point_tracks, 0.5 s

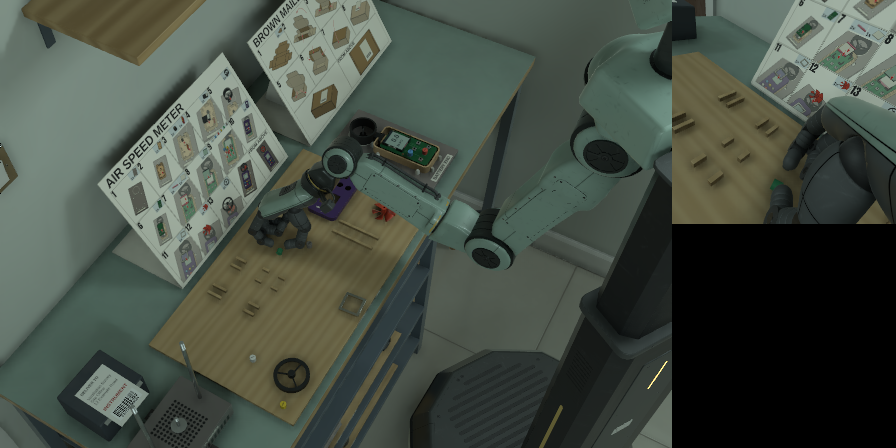R -121 50 1796, -4 82 57, -99 -13 11, 9, tips 22 37 129, 24 76 130, 8 52 89, -13 48 80. Base. Camera 2288, -1 -59 -81
0: (278.9, 199.5, 1.728)
1: (285.1, 246.9, 1.795)
2: (272.1, 245.1, 1.798)
3: (0.022, 0.037, 0.129)
4: (0.024, 0.076, 0.130)
5: (0.008, 0.052, 0.089)
6: (-0.013, 0.048, 0.080)
base: (0.000, 0.000, 0.000)

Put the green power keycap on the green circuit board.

0: (284.8, 190.2, 1.771)
1: (287.4, 243.7, 1.809)
2: (274.4, 241.8, 1.813)
6: (-0.013, 0.049, 0.079)
